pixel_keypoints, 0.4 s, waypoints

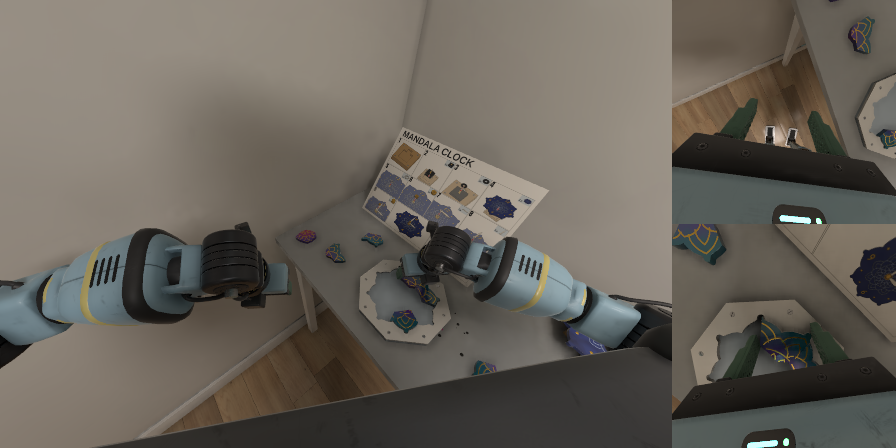R 214 137 656, -2 42 91, 100 -5 5, 71. L -142 141 507, -1 43 90, 100 -4 3, 71. Base. Head -9 46. Camera 595, 0 -70 -72

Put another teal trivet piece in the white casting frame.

R593555500557574500595571501 L415578500 B500500500 E499500
